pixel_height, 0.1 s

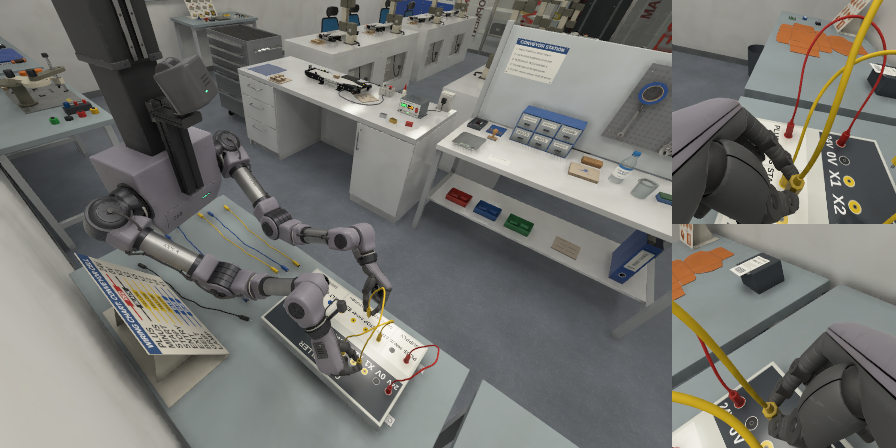R 102 787 318, 67 73 14, -2 21 -98, 0, tips 11 35 125, 21 55 127, 5 45 63, -12 43 56, -28 40 51. L 153 789 476, -30 72 -63, -94 -10 33, 0, tips 11 -36 124, 21 -57 125, 5 -45 63, -12 -43 56, -28 -40 51. Base. Camera 936, 4 68 73, 100 -6 0

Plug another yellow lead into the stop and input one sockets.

R360364120500511500500t505518494i499482492m500500500r500500500l500500500 L369316117500503499500t504490497i499510496m500500500r500500500l500500500
